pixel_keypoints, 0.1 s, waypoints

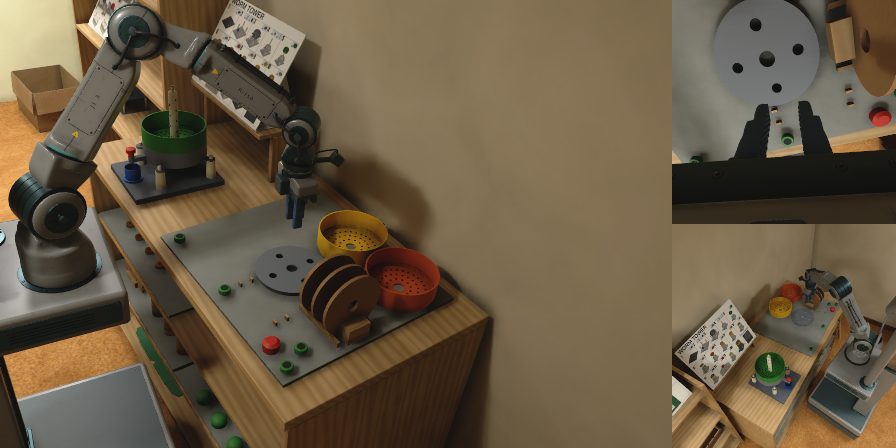R -94 -13 1318, -11 81 57, 44 56 -71, 27. Camera 942, 11 -82 -57

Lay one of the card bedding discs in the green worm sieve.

R489446468477508468489525470
